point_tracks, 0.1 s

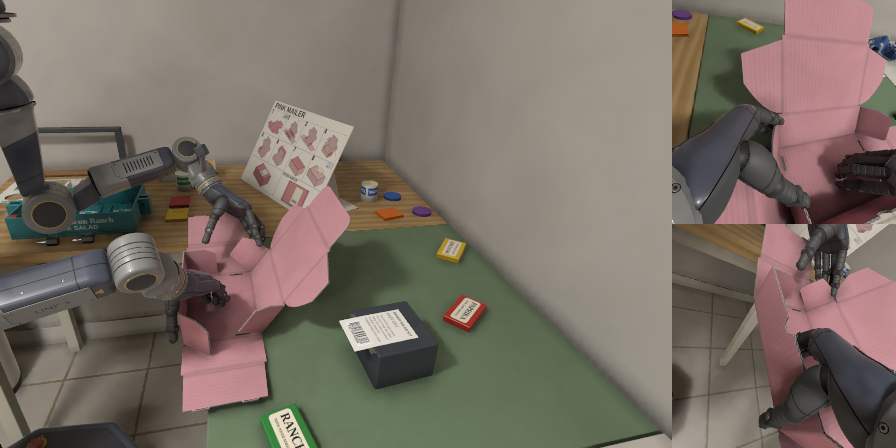R -278 181 808, -6 86 50, 34 -45 82, 96, tips 15 -8 123, 21 106 124, 4 108 125, -13 107 121, -28 103 103. L -230 37 937, 4 94 -33, -94 -8 -34, 96, tips 15 12 123, 22 -105 125, 3 -108 125, -13 -106 122, -28 -103 103. Base. Camera 554, 4 -89 -45
0: (183.8, 265.8, 0.748)
1: (171.7, 336.6, 0.760)
2: (209.2, 298.2, 0.855)
3: (0.015, -0.008, 0.123)
4: (0.021, 0.106, 0.124)
5: (0.004, 0.108, 0.125)
6: (-0.013, 0.107, 0.121)
7: (-0.028, 0.103, 0.103)
10: (234.8, 190.6, 0.977)
11: (205.6, 237.7, 0.918)
12: (258.3, 241.4, 0.957)
13: (0.015, 0.012, 0.123)
14: (0.022, -0.105, 0.125)
15: (0.003, -0.108, 0.125)
16: (-0.013, -0.106, 0.122)
17: (-0.028, -0.103, 0.103)
base: (0.000, 0.000, 0.000)

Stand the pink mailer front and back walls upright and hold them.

0: (185.4, 269.8, 0.755)
1: (170.3, 340.4, 0.762)
2: (207.7, 303.9, 0.860)
3: (0.015, -0.008, 0.124)
4: (0.021, 0.105, 0.124)
5: (0.005, 0.106, 0.126)
6: (-0.013, 0.106, 0.121)
7: (-0.028, 0.104, 0.103)
10: (225.5, 192.5, 0.965)
11: (197.4, 240.8, 0.903)
12: (251.0, 243.2, 0.947)
14: (0.021, -0.106, 0.124)
15: (0.004, -0.106, 0.125)
16: (-0.012, -0.106, 0.122)
